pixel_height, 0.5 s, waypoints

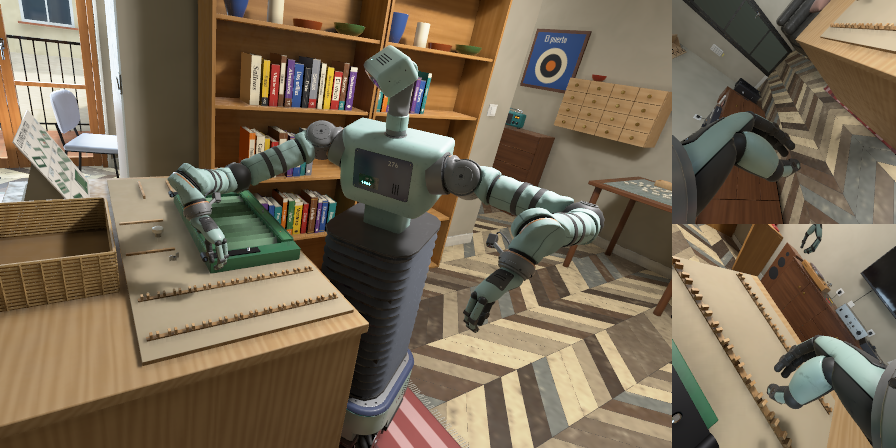R -228 517 851, 1 100 -1, 72 -2 -69, 18, tips 13 25 103, 20 55 105, 5 56 104. L 328 439 614, 0 100 0, 77 0 64, 12, tips 12 -27 104, 20 -51 105, 6 -52 105. Base. Camera 600, 5 40 91, 99 -13 0

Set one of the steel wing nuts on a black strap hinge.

R177232099500469501506t500495501i500503500m500501501 L475322161500500500499t500500500i500500500m500500500 B500500500
